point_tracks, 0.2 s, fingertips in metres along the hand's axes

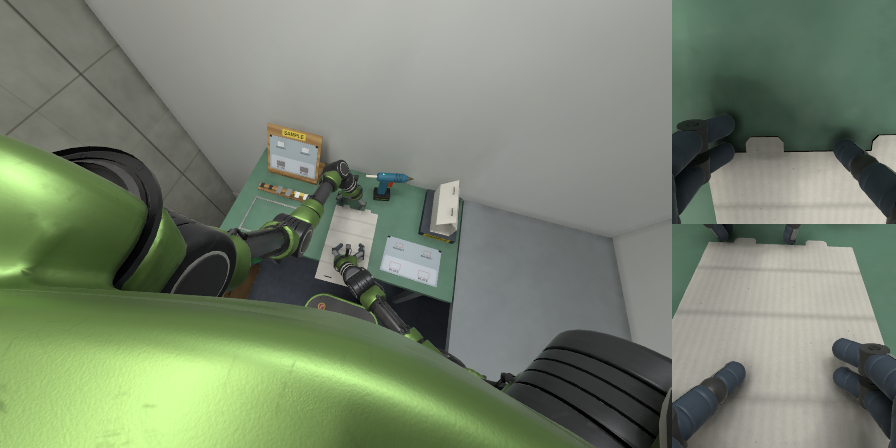R 58 98 950, 19 -43 88, 98 11 -16, 64, tips 0 -38 145, 12 44 147, -12 44 146. L 67 -89 1037, 0 37 93, 93 34 -13, 74, tips 0 46 146, 12 -45 147, -12 -45 147. Base. Camera 927, 0 -41 -91
0: (344.2, 262.6, 0.844)
1: (338.9, 244.8, 0.956)
2: (358.5, 247.4, 0.943)
3 thumb: (0.000, -0.038, 0.145)
4 index: (0.012, 0.044, 0.147)
5 middle: (-0.012, 0.044, 0.146)
10: (351.3, 190.6, 0.925)
11: (359.0, 207.0, 1.030)
12: (340.0, 200.4, 1.043)
13 thumb: (0.000, 0.046, 0.146)
14 index: (0.012, -0.045, 0.147)
15 middle: (-0.012, -0.045, 0.147)
base: (0.000, 0.000, 0.000)

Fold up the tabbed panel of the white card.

0: (344.4, 263.5, 0.851)
1: (338.2, 246.0, 0.965)
2: (359.4, 249.0, 0.950)
3 thumb: (0.000, -0.044, 0.146)
4 index: (0.012, 0.043, 0.147)
5 middle: (-0.012, 0.044, 0.147)
10: (351.1, 190.3, 0.920)
11: (358.8, 207.3, 1.025)
12: (339.4, 200.3, 1.037)
13 thumb: (0.000, 0.047, 0.145)
